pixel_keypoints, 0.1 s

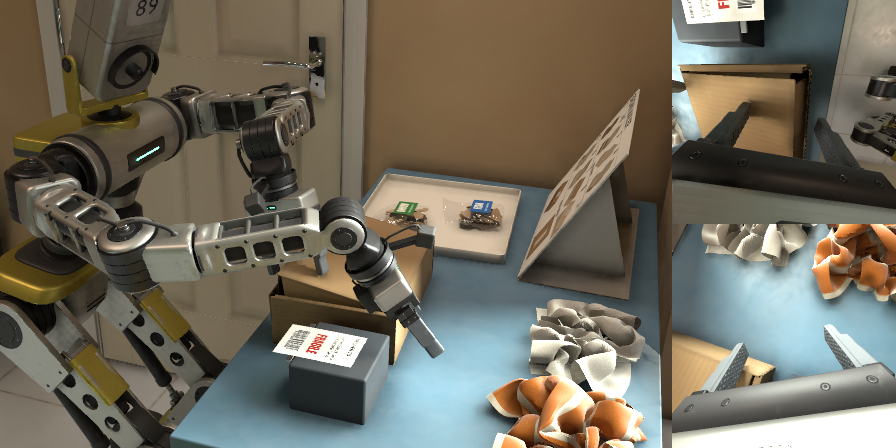R 124 148 1183, 55 70 45, 20 41 -89, 100. L -62 66 1296, 22 93 28, -83 3 56, 85. Base. Camera 717, 1 -91 -42

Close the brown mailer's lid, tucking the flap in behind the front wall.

R541568500573621500597686500 L441470506434575505484576507 B500500500
